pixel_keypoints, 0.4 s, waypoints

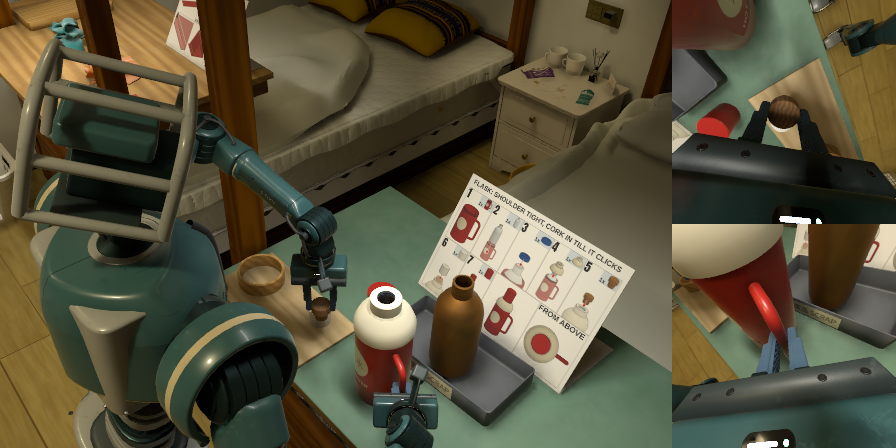R 125 313 1279, 4 -14 99, 100 2 -4, 12. L -32 168 1422, 2 78 62, -100 -3 7, 39. Base. Camera 1156, 0 -78 -63

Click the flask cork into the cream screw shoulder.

R568785500559744500570745500 L502488409490561413516562414 B500500500
